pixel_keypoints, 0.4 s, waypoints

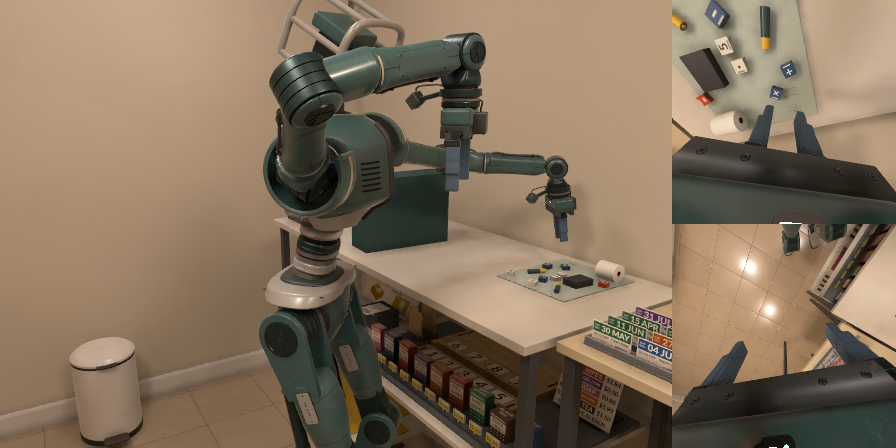R 212 -80 977, 2 97 24, 35 -23 91, 110. L 673 35 1678, 16 96 23, 4 -24 97, 30. Base. Camera 562, -2 -97 -24

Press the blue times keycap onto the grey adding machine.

R622325500 L725480496725534496731541496 B500500500
